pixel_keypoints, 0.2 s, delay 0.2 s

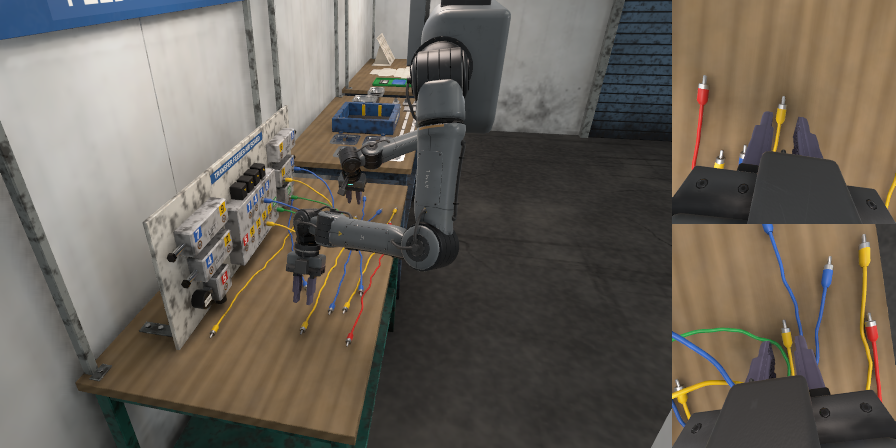R 71 -94 1718, 11 63 77, 97 12 -23, 26. L -88 200 1205, -9 98 15, -96 -12 25, 26. Base. Camera 871, -2 -87 -49

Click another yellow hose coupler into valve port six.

R515442511 L471561515 B500500500
